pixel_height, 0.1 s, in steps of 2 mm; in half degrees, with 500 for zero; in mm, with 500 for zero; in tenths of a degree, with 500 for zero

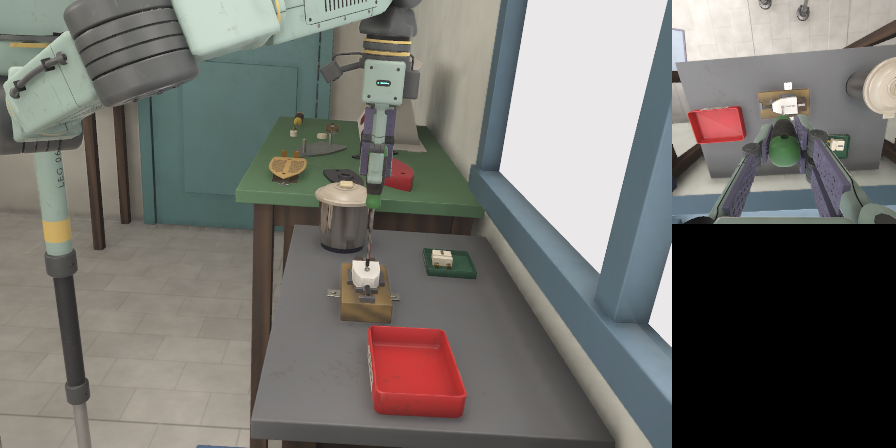R 69 204 795, 0 100 0, 9 1 100, 28. Base. Camera 1123, 2 35 94, 100 -6 0

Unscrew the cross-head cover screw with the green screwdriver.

R376166460500559500491 B500500500
